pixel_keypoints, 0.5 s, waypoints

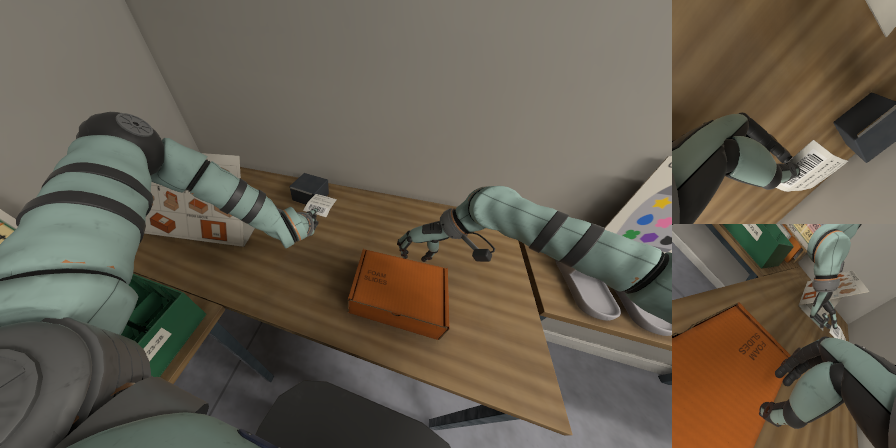R 196 79 556, 3 70 71, -94 -22 25, 31, tips 13 17 104, 18 61 105, 3 61 105. L -64 -35 687, 31 -64 71, -1 -74 -67, 0, tips 13 -35 104, 14 -44 105, 5 -38 53. Base. Camera 1425, -2 -70 -72

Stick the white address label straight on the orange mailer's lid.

R590495501587549502569543499t500500500i500500500m500500500 L515590298526531332526542343t501494498i501508496m500500500 B500500500
